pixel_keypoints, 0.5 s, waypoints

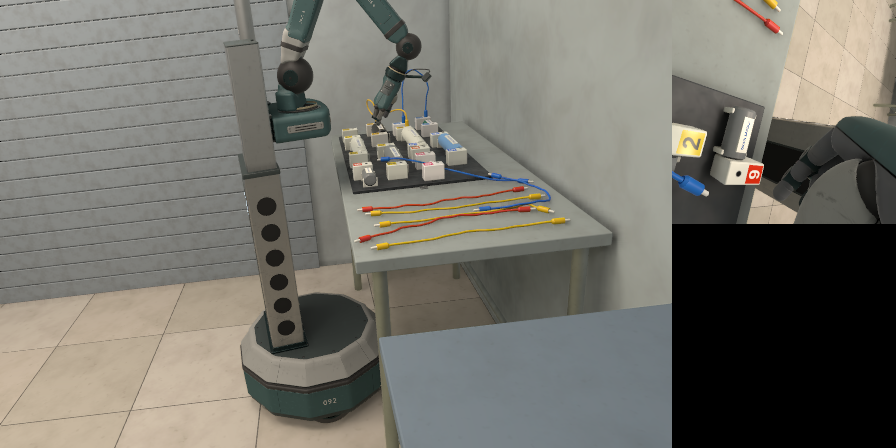R 149 -340 1686, -5 49 87, -60 68 -42, 14, tips 15 26 124, 16 67 125, 6 43 74. Base. Camera 1371, -10 -92 -39

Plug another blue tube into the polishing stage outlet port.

R555365546550395542547403544t501500500i500500500m500500500 B500500500
